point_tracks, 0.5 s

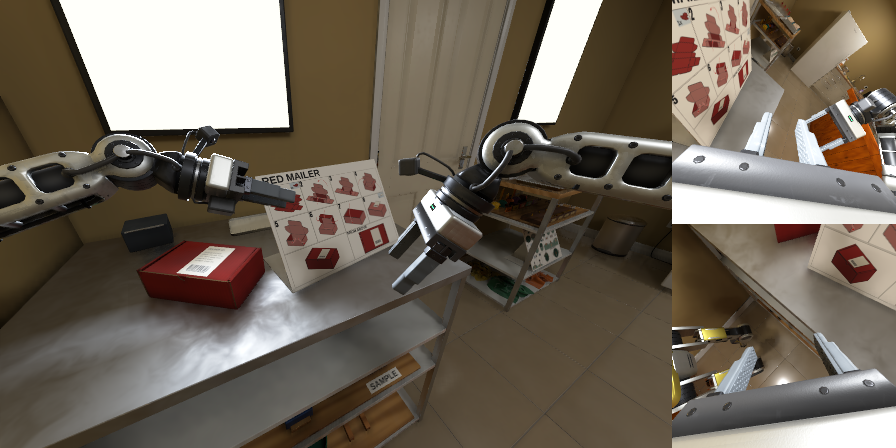R 102 68 361, -50 75 44, 16 -43 89, 80. L -94 -45 400, 85 17 51, 53 -14 -84, 34. Base. Camera 1256, 0 -90 -43
0: (452.9, 207.4, 0.308)
1: (402.0, 286.2, 0.317)
2: (395.8, 248.7, 0.406)
10: (206.2, 180.1, 0.339)
11: (287.9, 194.2, 0.378)
12: (277.8, 201.2, 0.423)
base: (0.000, 0.000, 0.000)

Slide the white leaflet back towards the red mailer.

done
